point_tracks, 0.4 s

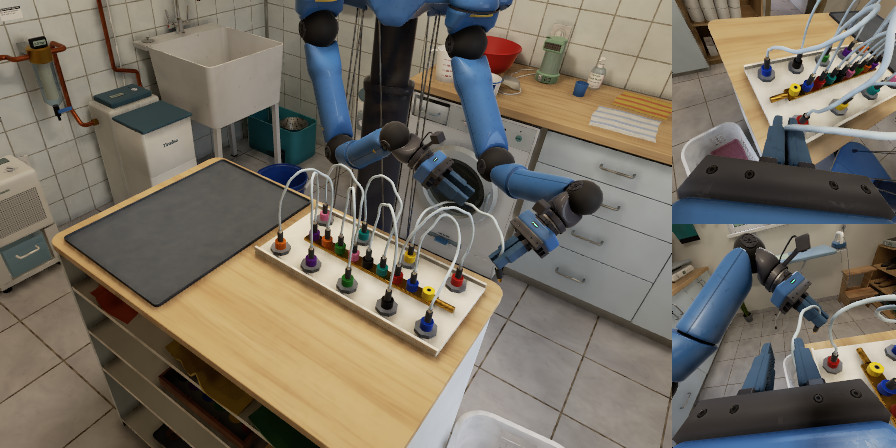R 307 -68 1168, 73 66 -18, -58 46 -67, 30. L 361 80 1089, -77 61 16, -32 -60 73, 7. Base. Camera 820, 5 -80 -60
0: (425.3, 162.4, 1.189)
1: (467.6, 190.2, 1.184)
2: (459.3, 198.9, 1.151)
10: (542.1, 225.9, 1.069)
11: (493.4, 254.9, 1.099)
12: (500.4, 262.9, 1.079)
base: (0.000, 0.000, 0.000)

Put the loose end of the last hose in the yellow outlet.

0: (417.8, 155.9, 1.180)
1: (458.4, 186.4, 1.178)
2: (449.1, 194.8, 1.146)
10: (533.1, 240.0, 1.047)
11: (478.6, 259.2, 1.076)
12: (482.0, 265.7, 1.061)
